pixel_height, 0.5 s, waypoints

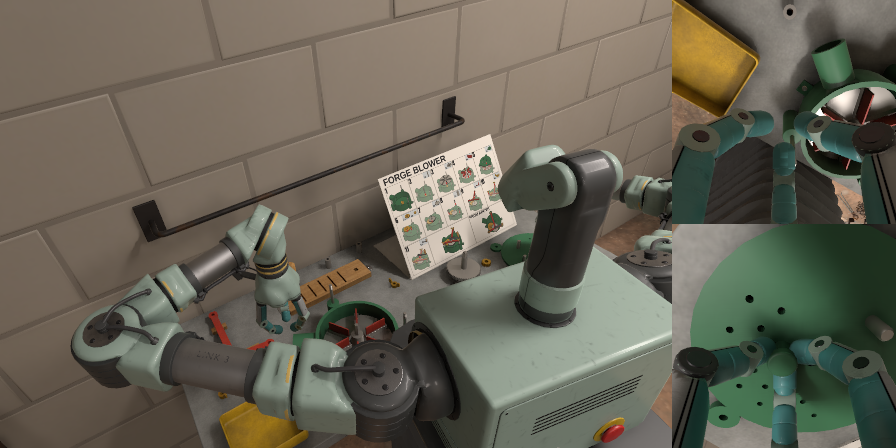R 521 852 947, 0 100 0, -77 0 64, 11, tips 0 -16 146, 11 7 146, -10 6 145. L -169 677 596, 0 100 0, -11 0 99, 19, tips 0 17 146, 15 -9 147, -15 -9 146. Base. Camera 876, -6 59 81, 100 10 0

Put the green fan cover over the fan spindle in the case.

R547246043500500500489t500514493i484489489m514490490 L285322199500500500501t500500500i499500499m500500500 B500500500
